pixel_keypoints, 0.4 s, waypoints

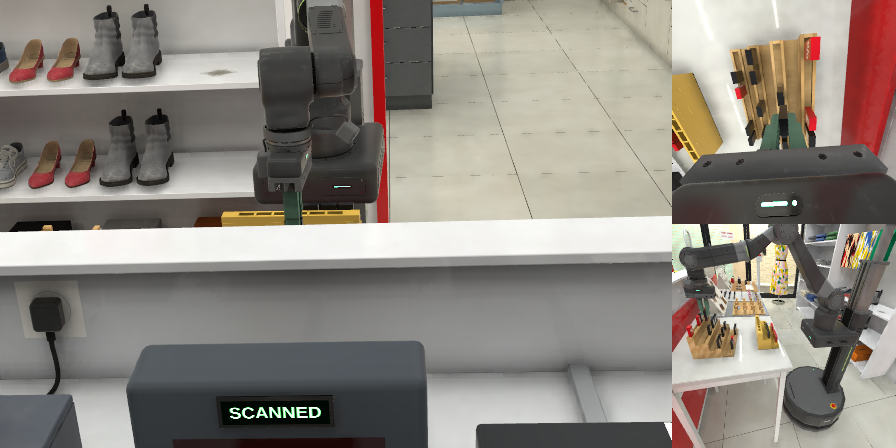R -61 1 1418, 5 92 39, -11 40 -91, 11. Base. Camera 751, -5 -92 -40

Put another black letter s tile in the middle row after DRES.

R441329588446432583444442587 B500500500
